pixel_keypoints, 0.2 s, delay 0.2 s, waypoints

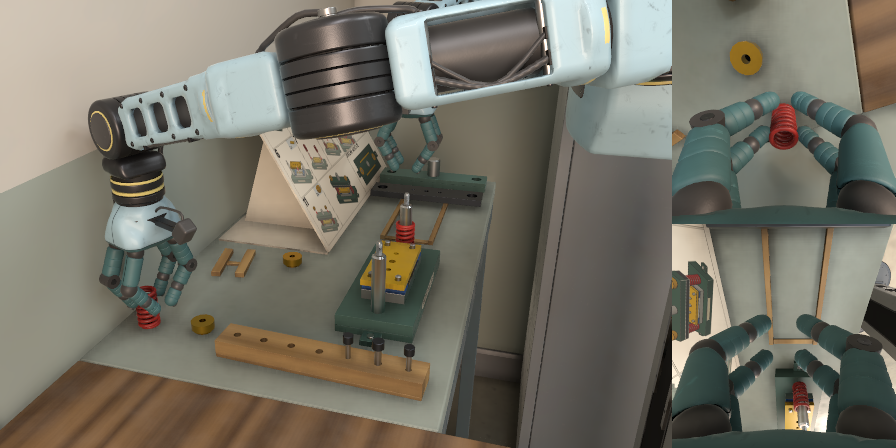R 121 -106 1081, 0 92 40, 96 11 -26, 20, tips 18 -18 131, 19 18 131, -19 18 131, -19 -19 131. L -228 91 805, 1 91 40, -64 32 -70, 9, tips 19 13 129, 19 -12 128, -19 -20 131, -19 19 131. Base. Camera 1273, -1 -92 -40

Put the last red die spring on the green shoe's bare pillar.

R574298499558403500583406499t500500500i500500500m500500500r500500500 L306474500310612502326600498t500500500i500501500m500510496r500489496 B500500500
